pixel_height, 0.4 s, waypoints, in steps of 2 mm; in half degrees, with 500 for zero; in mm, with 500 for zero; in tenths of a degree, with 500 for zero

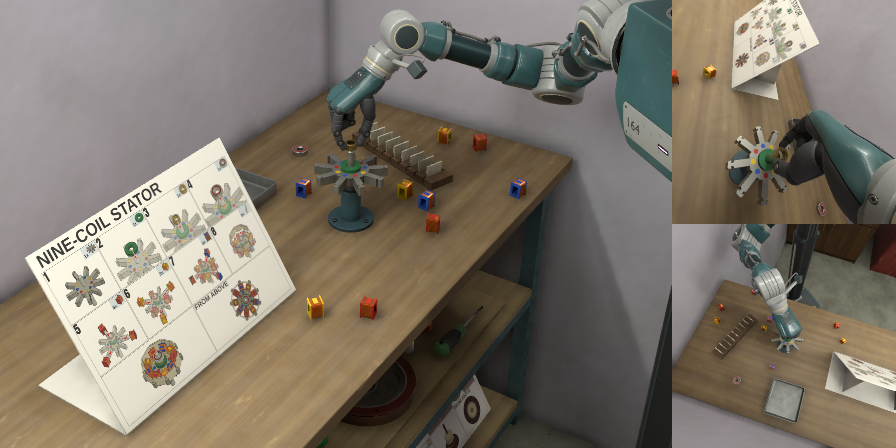R 20 881 1601, -1 100 1, -92 0 -39, 9, tips 15 29 124, 16 62 125, 7 45 63, -10 43 56, -22 42 51. Base. Camera 1858, -1 55 83, 100 1 0

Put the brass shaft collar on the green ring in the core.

R350144485500501500491t501510498i501490497m500500500r500500500l500500500 B500500500
